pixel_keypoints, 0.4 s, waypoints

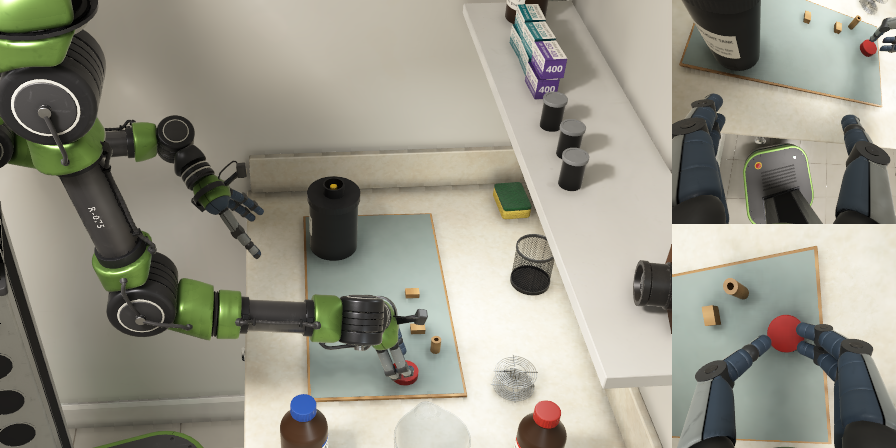R 120 247 1639, 37 64 67, 2 72 -70, 27, tips 0 -23 145, 12 22 147, -12 22 146. L -162 14 1775, 64 63 45, 9 51 -85, 126, tips 0 75 145, 12 -74 147, -12 -74 147. Base. Camera 1304, 1 -76 -65

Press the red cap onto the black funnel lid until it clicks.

R569640512565683518568733501t500484500i500517500m500517500 L375451500t500500500i500499500m500500500 B500500500
